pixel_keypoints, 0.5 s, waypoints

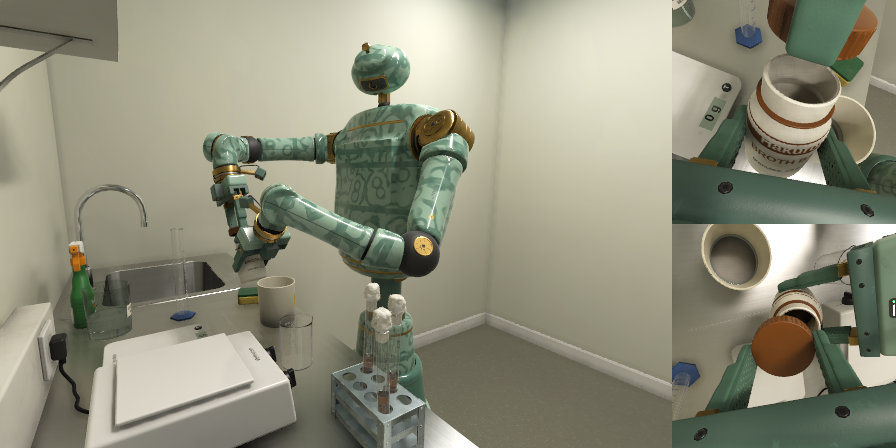R -241 11 854, 23 96 -12, 56 -23 -79, 53. L -205 95 830, -45 65 62, 75 -11 66, 61. Camera 406, 0 -99 -15

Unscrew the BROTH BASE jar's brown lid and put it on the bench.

R381480610383542628386545639 L453524447436579421410575419
